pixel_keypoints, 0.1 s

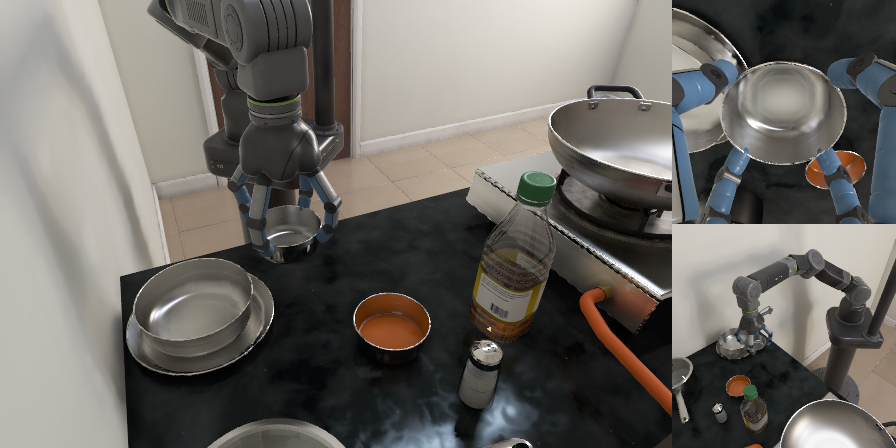R -66 0 606, 2 82 58, 93 20 -31, 91, tips 0 -55 147, 53 -1 146, 0 52 147, -53 -2 146. Camera 1323, -1 -82 -58

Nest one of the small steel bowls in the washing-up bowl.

R387395453372509455435533461t500504500i484502498m500487498r515502498
